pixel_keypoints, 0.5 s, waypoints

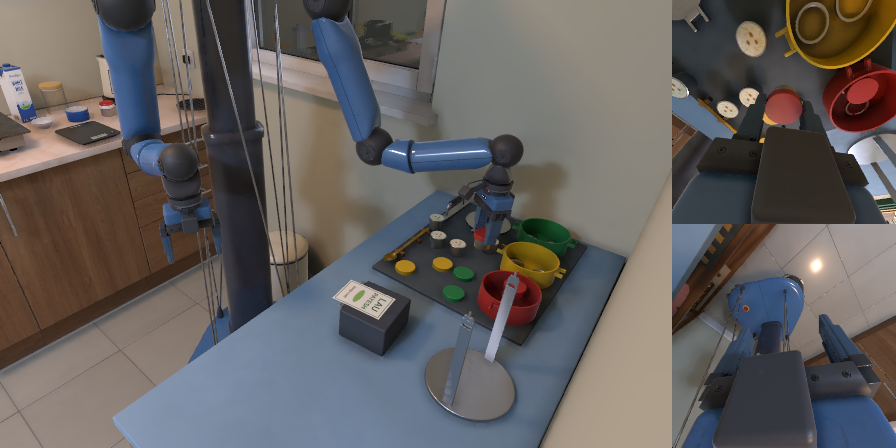R -322 63 1003, -3 85 53, -93 18 -32, 94. L 376 24 1111, -3 84 54, 19 53 -83, 50. Base. Camera 716, 3 -85 -53

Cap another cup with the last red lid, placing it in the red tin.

R351472500384533500333547500 L682498367682575383656557368
